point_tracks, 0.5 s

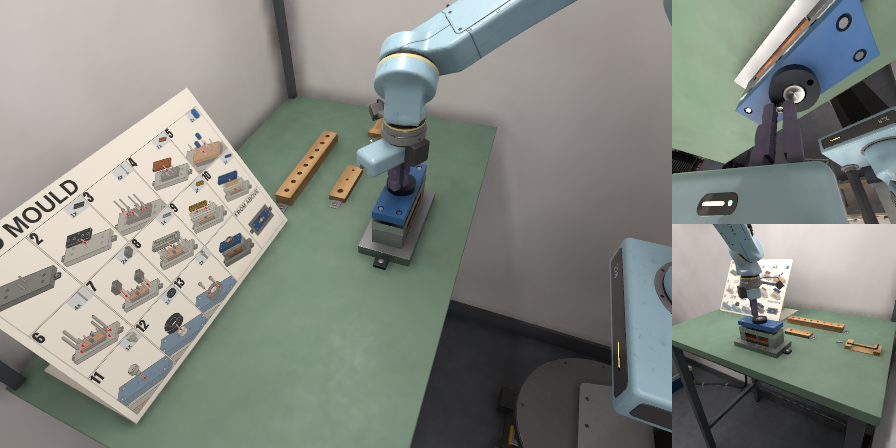R 110 -75 688, 6 70 72, 82 -44 36, 8. Camera 570, -6 -70 -71
0: (403.6, 116.8, 0.602)
1: (392.7, 182.2, 0.683)
2: (405.3, 175.6, 0.693)

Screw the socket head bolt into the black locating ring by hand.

0: (403.9, 119.0, 0.600)
1: (392.1, 179.0, 0.691)
2: (406.9, 182.9, 0.681)
